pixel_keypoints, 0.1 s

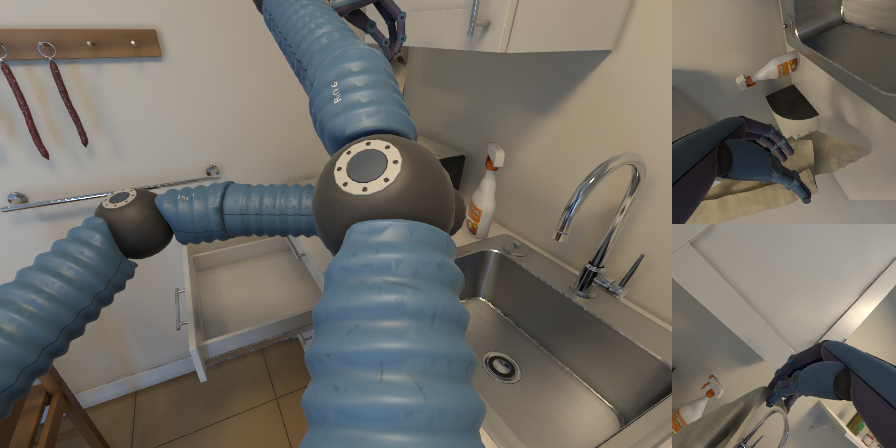R 107 -344 649, 65 56 52, 72 -67 -18, 1, tips 15 34 144, 23 50 142, 6 50 142, -10 45 137. L 113 -37 730, -57 0 82, -78 33 -54, 47, tips 15 -10 144, 23 -72 142, 6 -73 142, -10 -73 137. Camera 1457, 0 -86 -51

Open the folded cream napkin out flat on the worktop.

R515159500549245499555237501t501512499i499495497m500496498r500500500 L590467509539478511557465506t500498500i500504500m500503500r500503500
